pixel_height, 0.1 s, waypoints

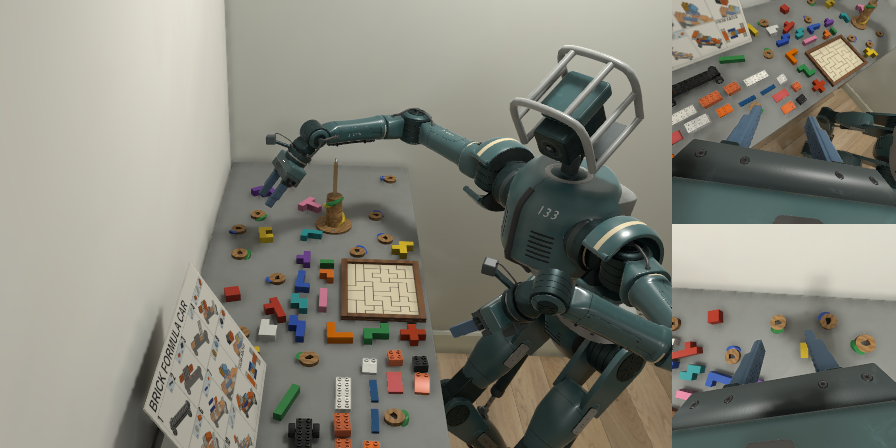R -150 979 1824, -58 79 -20, -32 1 95, 56. L 276 877 1162, -49 71 51, 72 0 70, 62. Base. Camera 1135, 2 50 87, 100 -3 0

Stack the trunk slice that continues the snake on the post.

R261203139501504500500 L469321259501502500500 B500500500
